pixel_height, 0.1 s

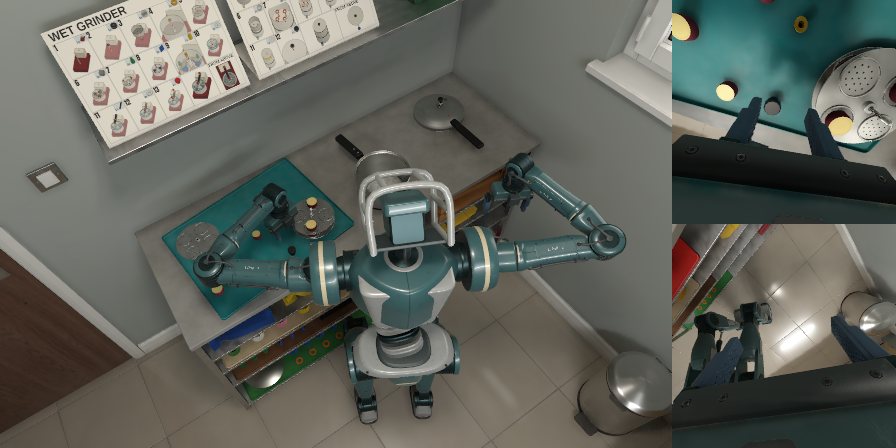R 447 1304 921, 0 100 0, 100 0 7, 110. L -274 1398 929, 1 100 0, 69 0 72, 54. Base. Camera 1498, -6 82 56, 100 7 0

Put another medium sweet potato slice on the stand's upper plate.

R503208194 L271239094500500500500 B500500500
